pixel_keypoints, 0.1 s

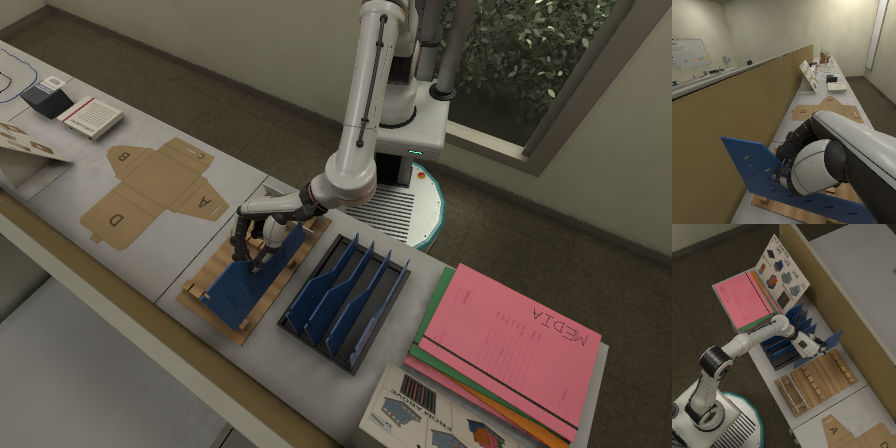R -181 83 694, -34 86 37, -85 -45 28, 0, tips 21 57 177, 34 77 178, 10 77 178, -14 58 85, -30 58 77. Base. Camera 874, -5 -50 -86

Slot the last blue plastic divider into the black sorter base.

R451478516438555514430549513t502514495i499494498m499493497r500501496l500501497 B500500500
